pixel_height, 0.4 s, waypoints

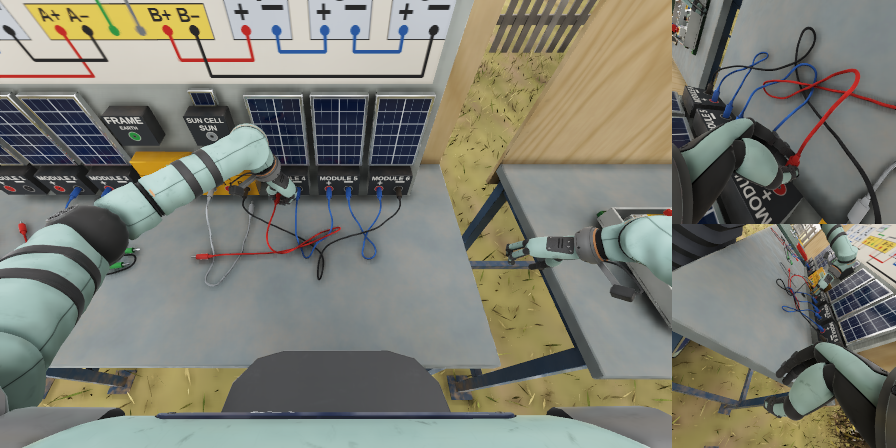R 407 542 276, 6 99 13, -91 0 42, 27, tips 12 19 104, 18 59 105, 3 59 105. L -152 550 464, -38 88 28, -91 -41 5, 8, tips 11 -29 104, 18 -49 105, 4 -50 105. Base. Head 0 54. Camera 632, 0 82 57, 100 0 0

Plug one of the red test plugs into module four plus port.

R522262090500500500499t500500500i500500500m500500500 L277199082511512500492t503483494i499512495m500507497 B500501500
